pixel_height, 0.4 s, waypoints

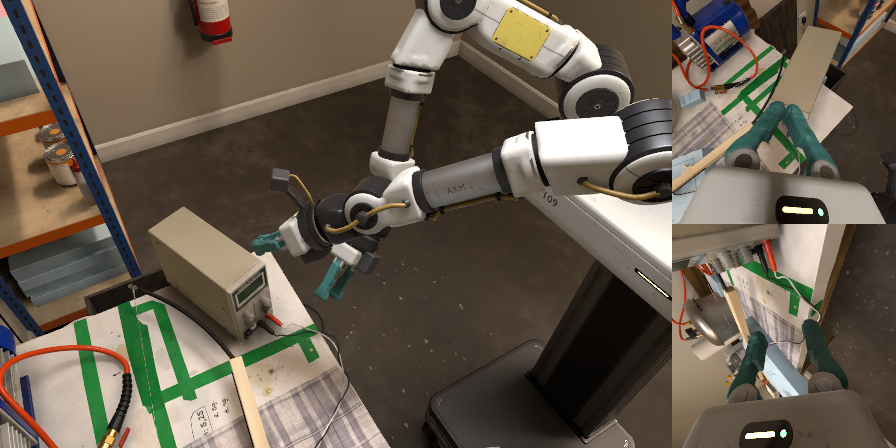R -9 733 532, -48 68 -55, 44 73 52, 40. L -108 580 507, -81 57 15, 39 33 86, 0. Camera 823, 0 73 69, 100 0 0

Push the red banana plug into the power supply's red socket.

done
